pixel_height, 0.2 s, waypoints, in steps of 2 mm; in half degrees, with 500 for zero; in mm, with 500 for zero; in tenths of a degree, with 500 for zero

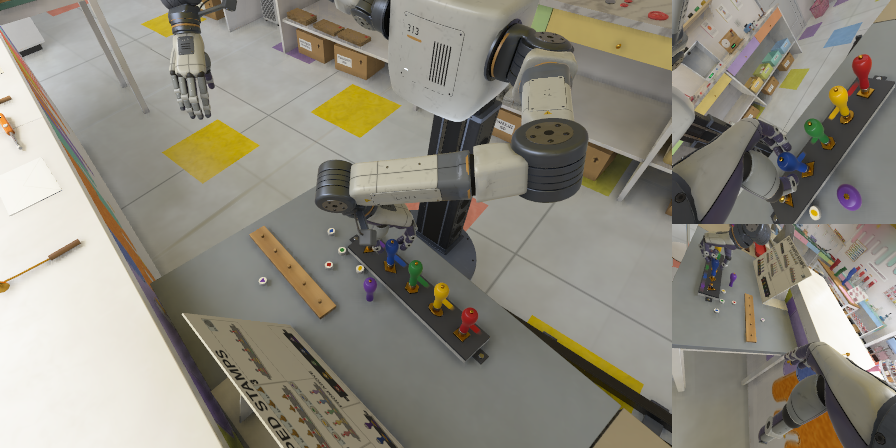R -327 525 826, 0 100 0, 7 0 -100, 96, tips 15 -12 123, 21 106 124, 4 106 125, -13 107 122, -28 104 102. L 81 678 495, 0 100 0, -95 0 -30, 34, tips 15 -22 124, 24 -71 126, 7 -71 125, -10 -41 63, -21 -39 57. Base. Camera 1638, -4 77 63, 100 5 0

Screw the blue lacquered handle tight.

R207097556r500500500 L391244480500470500499t500500500i500500500m500500500r500500501l500500501 B500500500
